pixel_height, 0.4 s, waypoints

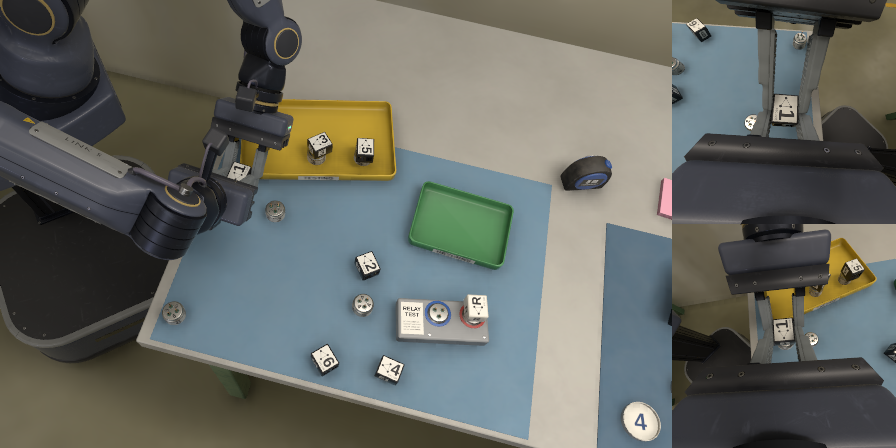R -110 755 433, 22 71 67, 95 1 -32, 29. L -107 783 442, -22 70 -68, -95 -1 30, 32. Camera 865, 5 90 43, 100 -6 0

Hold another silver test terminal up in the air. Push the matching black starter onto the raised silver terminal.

R234177113501500500471 L240182079501500500518
